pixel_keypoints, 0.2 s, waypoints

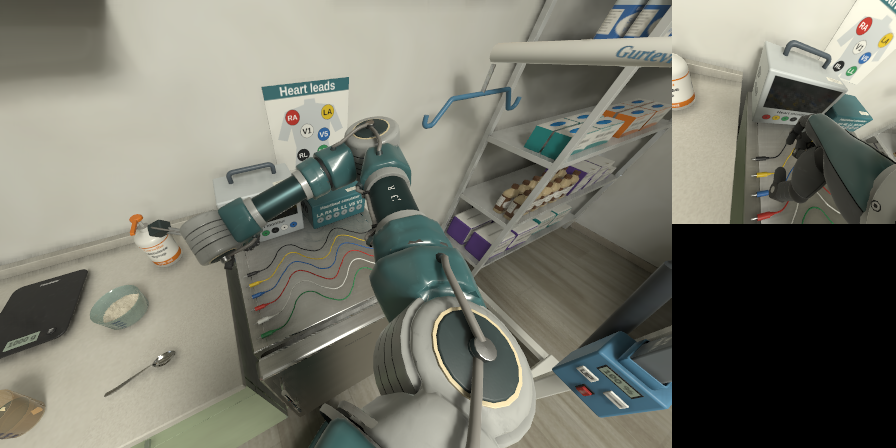R -256 78 579, -22 68 70, 5 -71 70, 23, tips 16 20 106, 17 73 107, 6 44 75, -10 40 66, -21 39 59. Base. Head -53 44. Camera 1477, 0 -71 -70

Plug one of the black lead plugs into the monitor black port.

R405517576405565572410549560t500500500i500500500m500500500r500500500l500500500 B500500500
